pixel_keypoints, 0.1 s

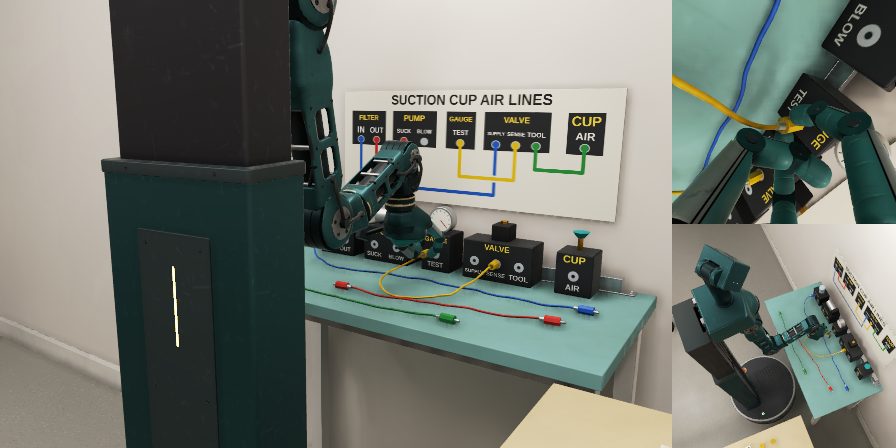R 186 66 1292, 41 59 70, 42 -80 43, 23, tips 0 29 105, 13 7 150, -13 8 150. Base. Camera 376, 0 -98 -20

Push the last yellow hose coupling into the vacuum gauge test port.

R569499506584558507589542502t500500500i483490489m517490489 B500500500
